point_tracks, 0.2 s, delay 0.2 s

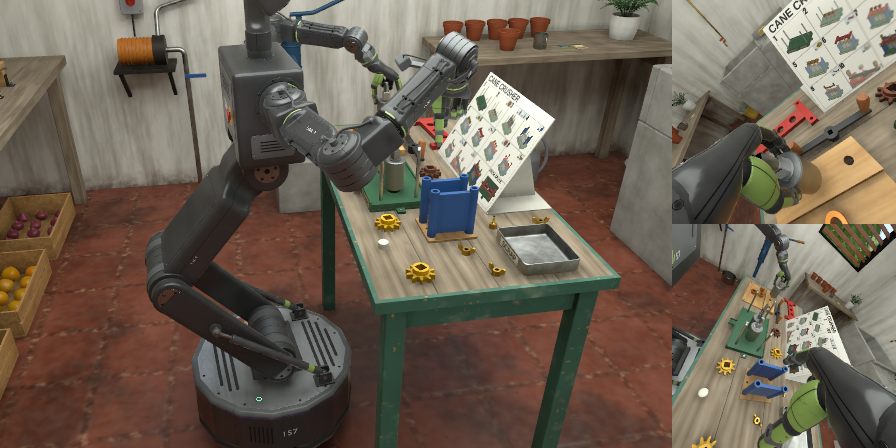R 228 -204 1336, -2 87 50, 18 -49 86, 96, tips 15 -12 123, 24 105 124, 6 106 125, -10 41 66, -22 39 60. L 166 -410 2018, -1 87 50, -99 8 -14, 48, tips 15 -14 125, 24 -77 126, 6 -77 126, -10 -40 58, -21 -39 53. Base. Camera 1615, 0 -86 -50
0: (444.6, 76.1, 1.277)
1: (438.1, 139.9, 1.287)
2: (439.6, 121.0, 1.386)
3: (0.015, -0.012, 0.123)
4: (0.024, 0.105, 0.124)
5: (0.006, 0.106, 0.125)
6: (-0.010, 0.041, 0.066)
7: (-0.022, 0.039, 0.060)
10: (386.9, 62.9, 1.959)
11: (375.1, 99.5, 2.014)
12: (395.1, 98.6, 2.023)
13: (0.015, -0.014, 0.125)
14: (0.024, -0.077, 0.126)
15: (0.006, -0.077, 0.126)
16: (-0.010, -0.040, 0.058)
17: (-0.021, -0.039, 0.053)
base: (0.000, 0.000, 0.000)

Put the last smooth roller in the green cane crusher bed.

0: (444.7, 76.3, 1.276)
1: (438.1, 140.2, 1.286)
2: (439.7, 121.2, 1.386)
4: (0.023, 0.106, 0.124)
7: (-0.021, 0.039, 0.059)
10: (387.5, 53.2, 1.943)
11: (377.8, 90.3, 1.999)
12: (393.7, 89.5, 2.007)
13: (0.018, -0.050, 0.115)
14: (0.022, -0.058, 0.122)
15: (0.005, -0.057, 0.119)
16: (-0.010, -0.041, 0.057)
17: (-0.021, -0.041, 0.051)
